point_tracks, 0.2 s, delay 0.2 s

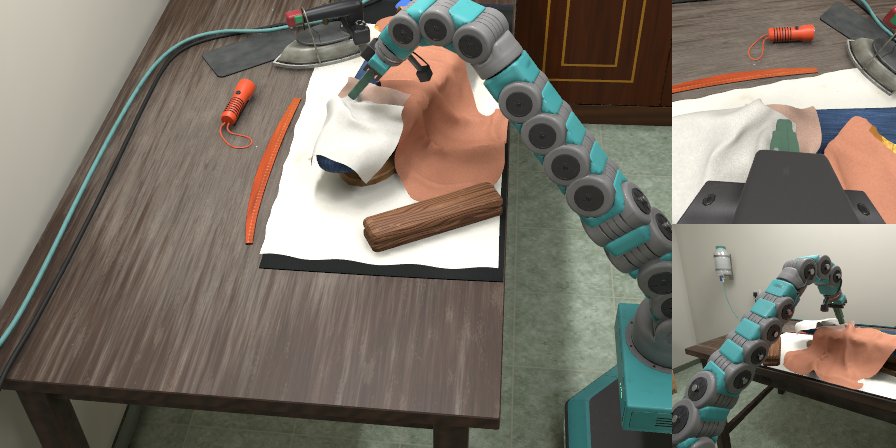R 39 -271 1992, -46 45 77, 45 -63 63, 0. Camera 2047, -7 -74 -67
0: (383.0, 57.6, 1.899)
1: (352.0, 93.9, 1.985)
2: (356.2, 88.7, 1.998)

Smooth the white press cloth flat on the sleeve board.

0: (380.3, 54.3, 1.911)
1: (349.6, 90.6, 1.997)
2: (353.8, 85.4, 2.010)
